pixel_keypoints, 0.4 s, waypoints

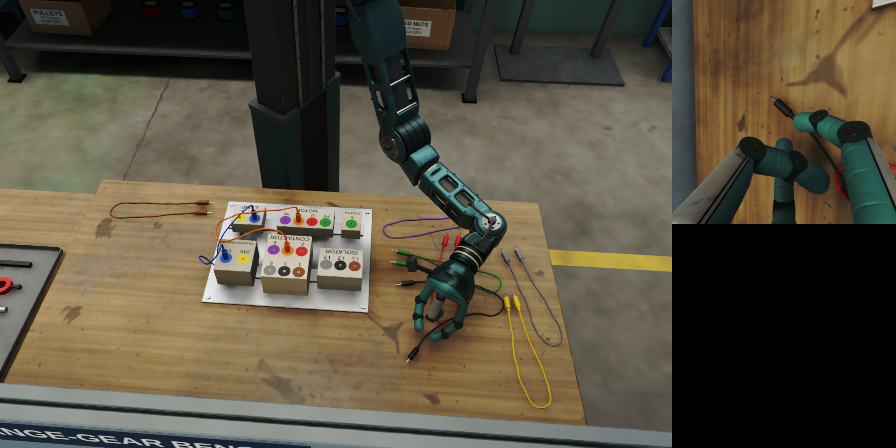R 184 219 1086, -40 88 27, 47 -6 88, 29, tips 0 30 107, 17 10 152, -17 10 153. Base. Camera 1866, 0 -63 -77

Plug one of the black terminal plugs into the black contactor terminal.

R609600507580676510586669505t500500499i500500500m500500500 B500500500
